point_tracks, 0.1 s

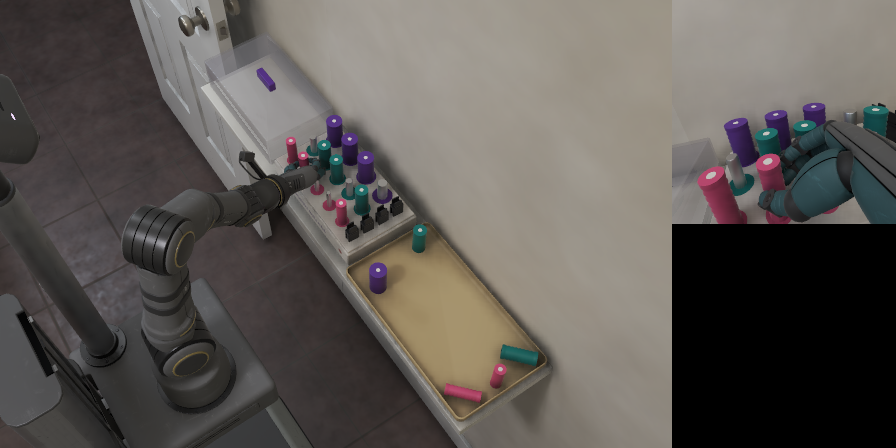R -65 -122 1595, 1 -37 93, 100 -8 -5, 17, tips 13 24 105, 18 54 105, 3 53 105. Base. Camera 1347, -4 -55 -83
0: (300.4, 182.0, 1.484)
1: (294.5, 164.1, 1.596)
2: (312.4, 162.5, 1.594)
3: (0.013, 0.024, 0.105)
4: (0.018, 0.054, 0.105)
5: (0.003, 0.053, 0.105)
base: (0.000, 0.000, 0.000)

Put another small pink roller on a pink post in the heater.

0: (299.2, 176.3, 1.469)
1: (292.9, 158.7, 1.582)
2: (311.9, 157.0, 1.580)
3: (0.013, 0.023, 0.105)
4: (0.018, 0.056, 0.105)
5: (0.003, 0.055, 0.105)
